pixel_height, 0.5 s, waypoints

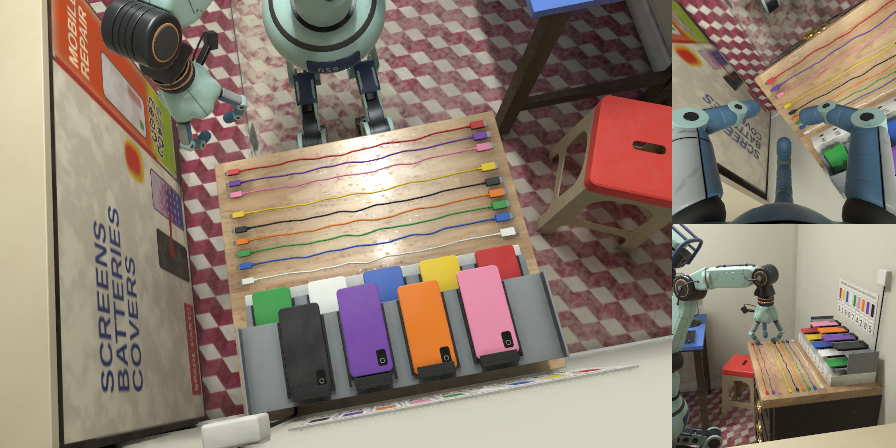R -269 829 423, 8 100 0, 62 -5 -79, 45, tips 0 -38 140, 23 13 133, -23 13 133. Base. Camera 1054, -7 96 28, 100 7 0

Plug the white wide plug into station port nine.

R221148201500542496476t500515493i491495500m509495500 B500500500
